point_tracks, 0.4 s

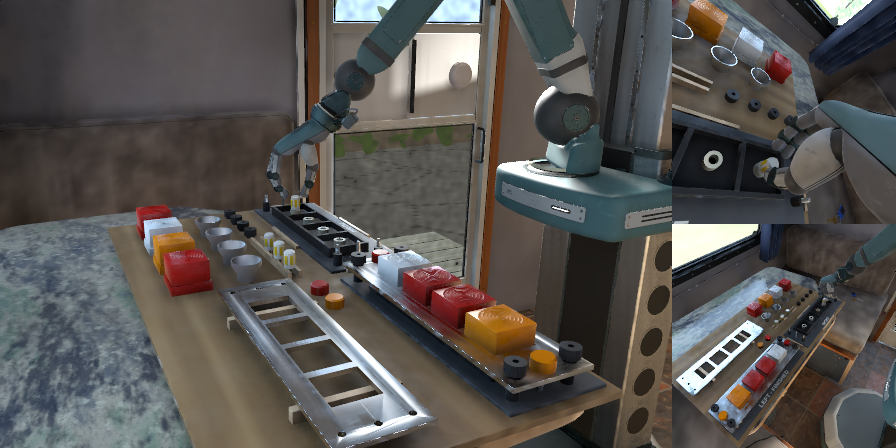R -80 -64 1186, -1 95 30, -100 -1 1, 23, tips 15 28 124, 24 65 125, 7 66 125. Base. Camera 681, 0 -95 -30
0: (292.4, 126.9, 1.150)
1: (304.4, 189.5, 1.186)
2: (282.3, 189.3, 1.186)
3: (0.015, 0.028, 0.124)
4: (0.024, 0.065, 0.125)
5: (0.007, 0.066, 0.125)
base: (0.000, 0.000, 0.000)

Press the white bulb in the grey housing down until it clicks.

0: (281.6, 123.6, 1.150)
1: (294.1, 186.3, 1.186)
2: (271.8, 186.2, 1.186)
4: (0.024, 0.066, 0.125)
